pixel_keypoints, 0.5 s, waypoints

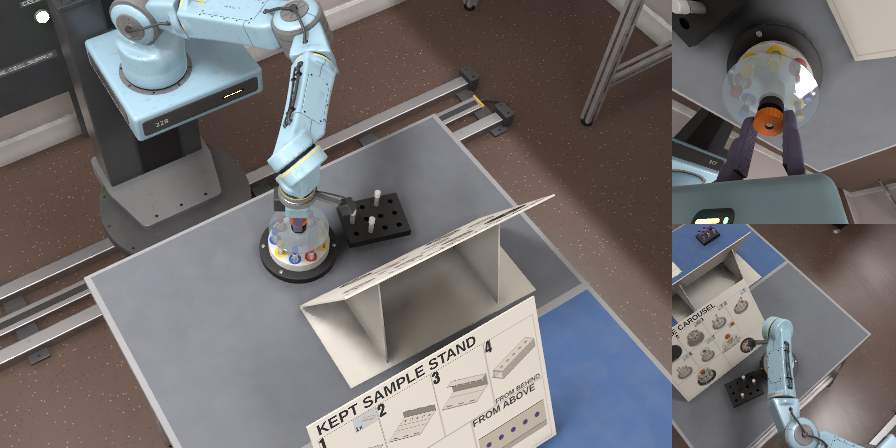R -71 -1 1617, -3 57 82, 1 82 -57, 30. Camera 1445, 3 -57 -82

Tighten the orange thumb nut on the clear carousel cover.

R454434504459490496450496510
